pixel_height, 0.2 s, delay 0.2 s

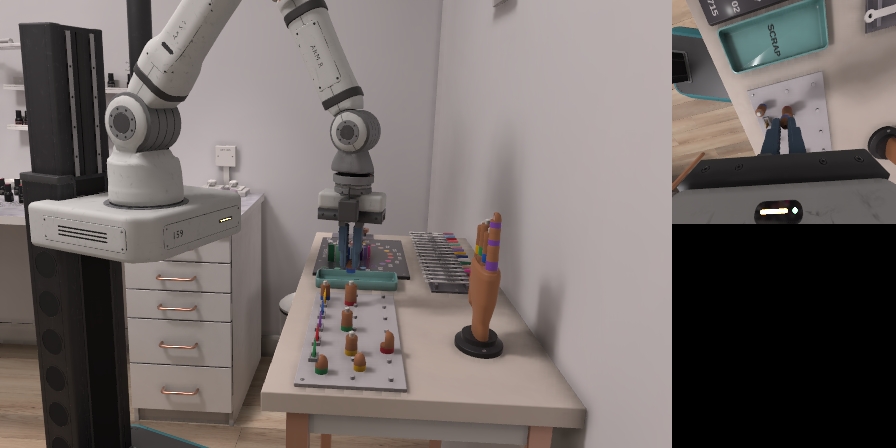R 33 282 960, -1 100 0, 98 1 -21, 10. Base. Camera 361, 1 22 98, 100 -3 0

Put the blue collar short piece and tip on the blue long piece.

R329256080501404500490
